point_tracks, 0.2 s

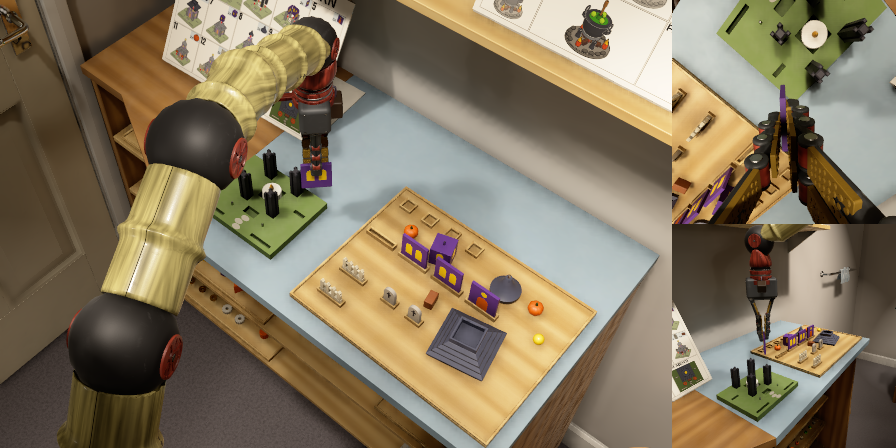R -35 -107 1534, 1 60 80, -8 -79 60, 4. Base. Camera 1305, 0 -61 -80
0: (313.2, 115.6, 1.438)
1: (315.5, 168.2, 1.526)
2: (314.6, 157.9, 1.541)
base: (0.000, 0.000, 0.000)

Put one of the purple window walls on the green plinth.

0: (289.7, 101.1, 1.440)
1: (294.3, 153.3, 1.530)
2: (290.7, 145.2, 1.542)
